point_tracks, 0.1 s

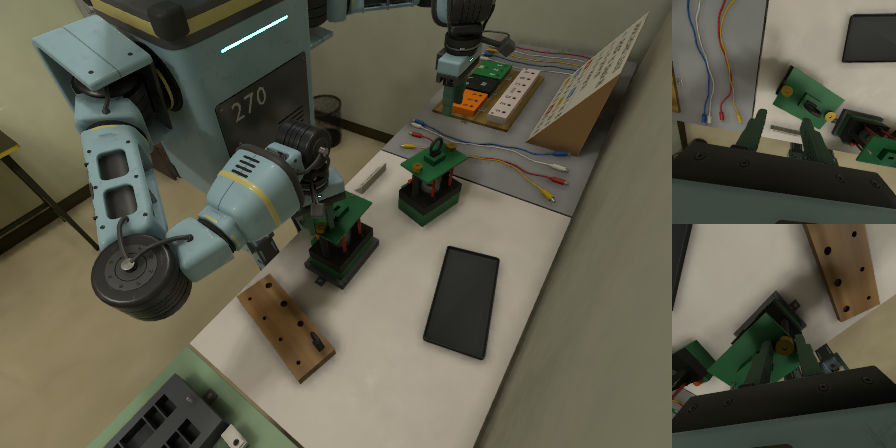R -32 3 741, 11 65 75, -91 36 -19, 32. L 266 -274 803, 10 66 75, -59 64 -48, 48. Base. Camera 731, -10 -65 -75
0: (310.9, 182.6, 0.651)
1: (331.1, 220.2, 0.746)
2: (308.5, 229.2, 0.736)
10: (460.1, 49.3, 0.713)
11: (445.0, 110.4, 0.786)
12: (457.8, 96.2, 0.819)
base: (0.000, 0.000, 0.000)

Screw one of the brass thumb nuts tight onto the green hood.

0: (311.0, 182.7, 0.651)
1: (328.3, 217.4, 0.752)
2: (311.2, 232.2, 0.730)
10: (460.1, 49.2, 0.713)
11: (445.0, 110.4, 0.786)
12: (457.9, 96.2, 0.819)
